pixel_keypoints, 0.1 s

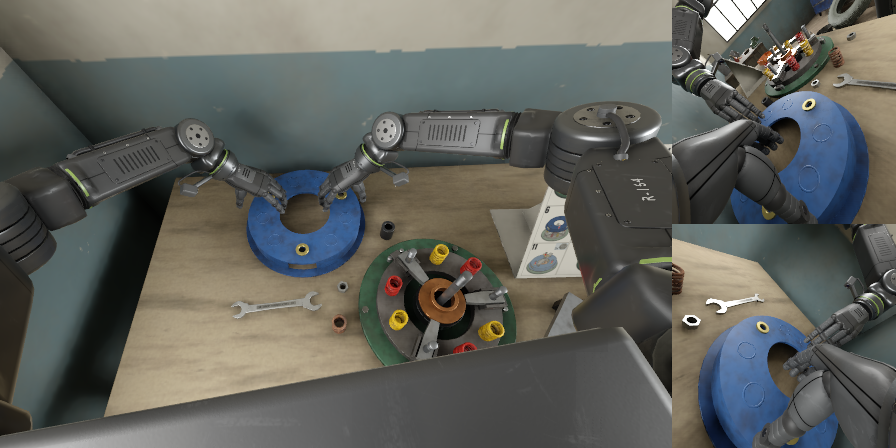R 19 -50 677, 0 53 85, -97 21 -13, 78, tips 12 -6 104, 18 86 105, 3 85 105, -10 84 102, -24 83 88. L -173 -39 670, 0 52 85, -99 -9 6, 81, tips 13 11 103, 18 -89 104, 3 -90 105, -11 -90 102, -24 -88 85. Base. Camera 1457, 0 -52 -85

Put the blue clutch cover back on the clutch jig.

R508417511528463509485476509t500496499i500503499m500505500r500506500l500504498 L412425512404473510446479510t500500500i500500500m500500500r500501499l500500500 B500500500
